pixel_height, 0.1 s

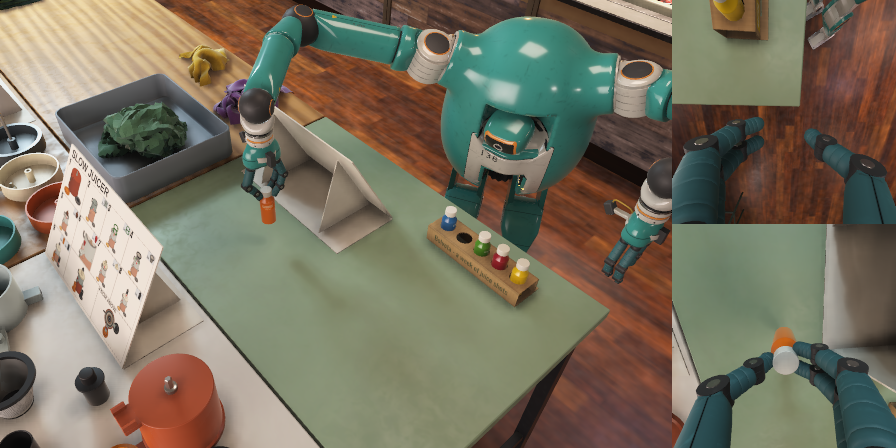R -158 894 1028, 0 100 1, 77 -1 64, 18, tips 0 -18 145, 12 18 147, -12 17 146. L 592 885 790, 0 100 0, 78 0 62, 44, tips 0 31 146, 12 -30 146, -12 -30 147. Base. Camera 1052, 0 70 72, 100 -1 0

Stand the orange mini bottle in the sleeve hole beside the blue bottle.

R280201159500500500485t500513495i500489496m500491496 L622266166500500500501t500500500i500500500m500500500 B500500500
